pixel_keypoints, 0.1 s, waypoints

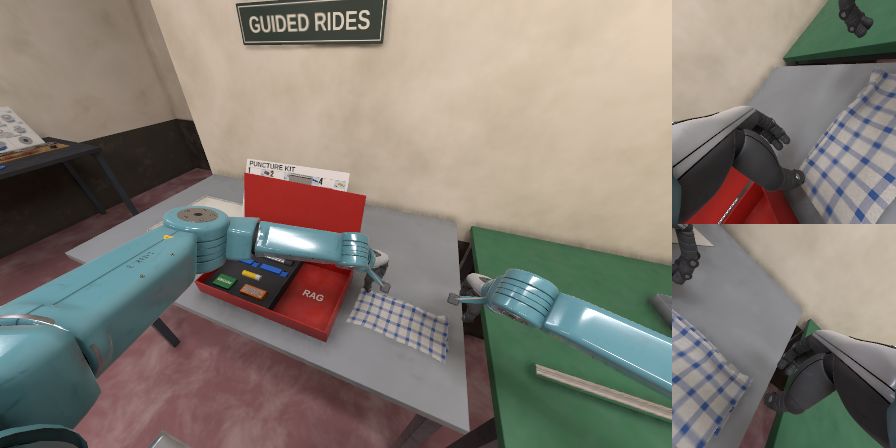R 318 205 549, 1 79 61, 38 -57 73, 41, tips 15 19 125, 21 75 126, 4 75 125. L 108 164 640, 0 79 62, -60 50 -63, 45, tips 15 -17 125, 21 -77 126, 4 -77 125. Base. Head 19 37. Camera 597, 0 -79 -61

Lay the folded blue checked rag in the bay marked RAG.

R695616271664674333657635330t500500500i500500500m500501500 L548539466534596473552576465t500500500i500499500m500499500 B500499500 E504501
